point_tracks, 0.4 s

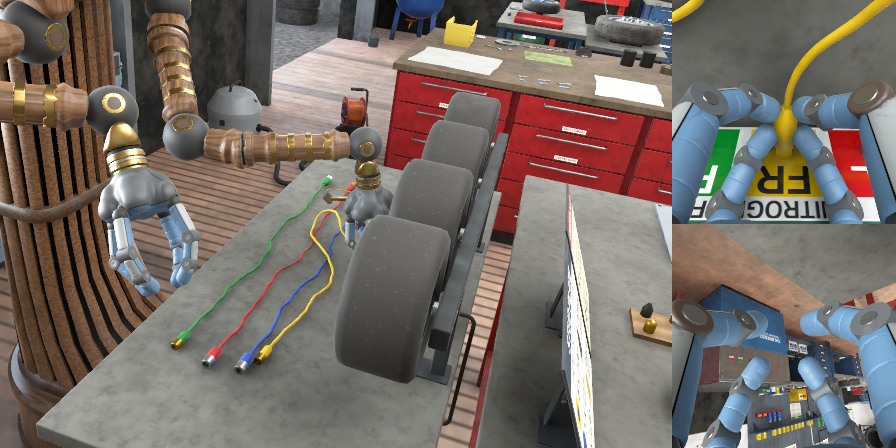R -272 88 979, 31 95 -5, 90 -31 -31, 47, tips 0 -33 179, 33 0 179, 0 34 179, -33 0 179. L 97 71 1552, 10 91 41, -44 -33 83, 22, tips 0 23 174, 21 3 173, 4 -18 173, -20 4 174. Base. Camera 829, 10 -88 -47
0: (140.6, 206.6, 0.985)
1: (145.7, 284.5, 0.990)
2: (180.4, 272.5, 0.969)
3: (0.000, -0.033, 0.179)
4: (0.033, 0.000, 0.179)
5: (0.000, 0.034, 0.179)
6: (-0.033, 0.000, 0.179)
10: (369.9, 207.5, 1.503)
11: (369.5, 248.4, 1.570)
12: (377.8, 254.5, 1.535)
13: (0.000, 0.023, 0.174)
14: (0.021, 0.003, 0.173)
15: (0.004, -0.018, 0.173)
16: (-0.020, 0.004, 0.174)
base: (0.000, 0.000, 0.000)

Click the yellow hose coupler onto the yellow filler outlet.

0: (141.6, 207.3, 0.985)
1: (146.6, 285.3, 0.990)
2: (181.3, 273.4, 0.969)
3: (0.000, -0.034, 0.178)
4: (0.034, 0.000, 0.179)
5: (0.000, 0.033, 0.179)
6: (-0.034, 0.000, 0.179)
10: (368.1, 207.3, 1.504)
11: (369.8, 249.3, 1.564)
12: (375.1, 253.2, 1.542)
13: (0.000, 0.000, 0.160)
14: (-0.012, 0.000, 0.150)
15: (0.000, 0.012, 0.150)
16: (0.012, 0.000, 0.149)
base: (0.001, 0.000, 0.000)
